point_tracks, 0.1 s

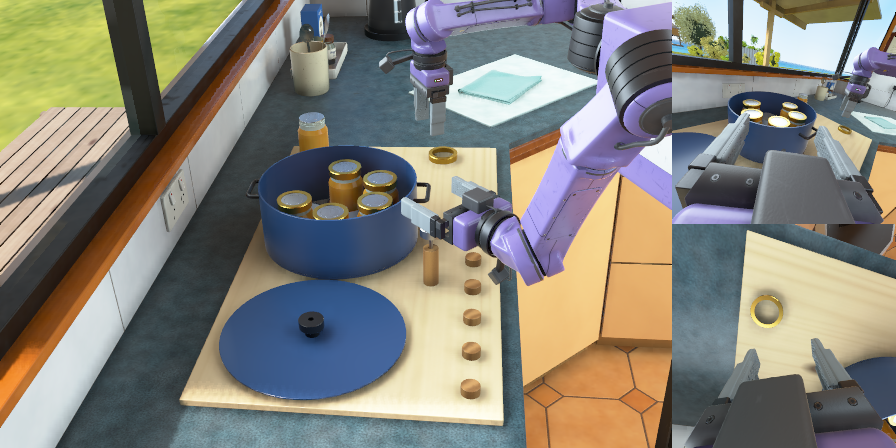R 194 -214 1694, 6 86 51, 28 48 -83, 75. L 154 -42 1277, -58 -39 71, 81 -34 47, 94. Base. Camera 817, -6 -86 -51
0: (428.4, 65.4, 1.633)
1: (420.0, 112.2, 1.734)
2: (437.0, 129.1, 1.655)
10: (487.6, 226.5, 1.191)
11: (459.8, 184.7, 1.304)
12: (405.1, 208.4, 1.250)
base: (0.000, 0.000, 0.000)

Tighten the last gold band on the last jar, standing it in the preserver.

0: (441.6, 80.0, 1.683)
1: (432.9, 124.6, 1.784)
2: (450.0, 141.6, 1.705)
10: (487.4, 226.7, 1.191)
11: (459.5, 184.9, 1.304)
12: (404.9, 208.6, 1.250)
